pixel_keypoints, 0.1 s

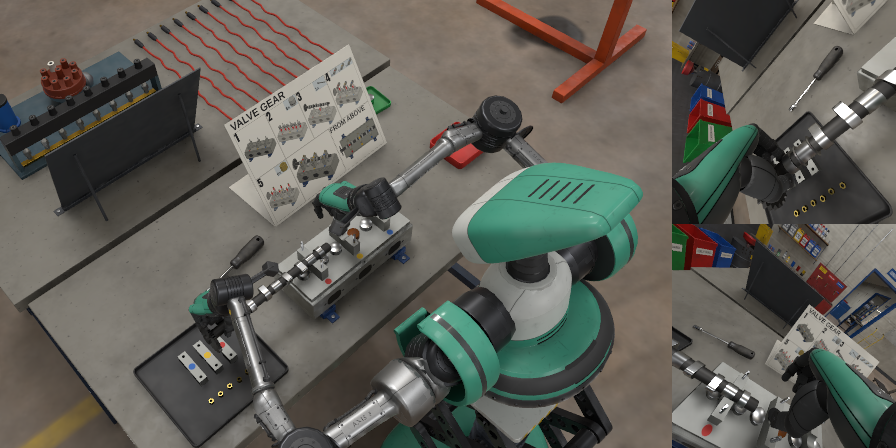R -14 -3 1495, -11 54 83, -69 -65 33, 27, tips 15 18 124, 15 76 125, 7 43 74, -10 40 66, -21 39 60. L -237 220 1436, 6 78 62, 67 43 -61, 2, tips 16 -34 124, 16 -58 126, 7 -45 63, -10 -43 56, -22 -42 51. Base. Camera 1404, -2 -61 -80

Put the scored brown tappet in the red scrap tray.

R513429517516492512499470515t500500500m500501499r500500500l500500500 L378591498390656500386650497t505471487i506530485m500500500r500501500l500500500 B500500500
